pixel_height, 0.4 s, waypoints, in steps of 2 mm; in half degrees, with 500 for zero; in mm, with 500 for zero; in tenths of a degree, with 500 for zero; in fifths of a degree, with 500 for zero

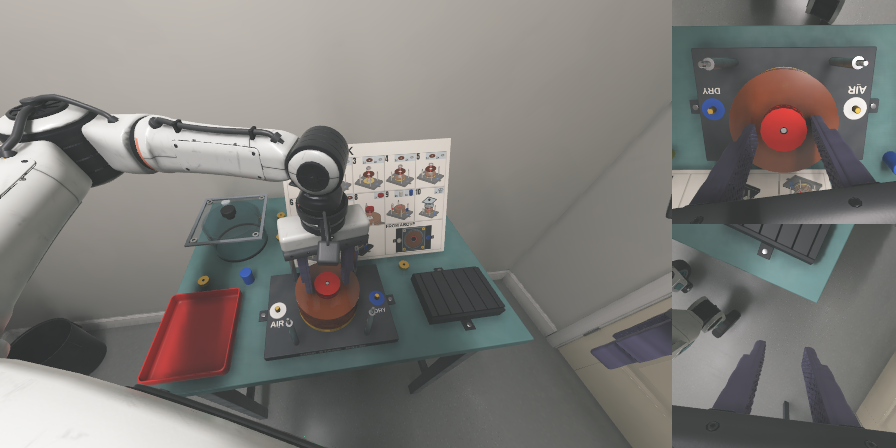R 386 334 97, 0 100 0, 92 0 38, 42. L -18 388 232, 0 100 0, -96 0 -27, 62. Base. Head 15 45. Camera 1366, 0 71 71, 100 0 0

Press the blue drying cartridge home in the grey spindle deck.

R619347516 L299260510500508501481 B500500500
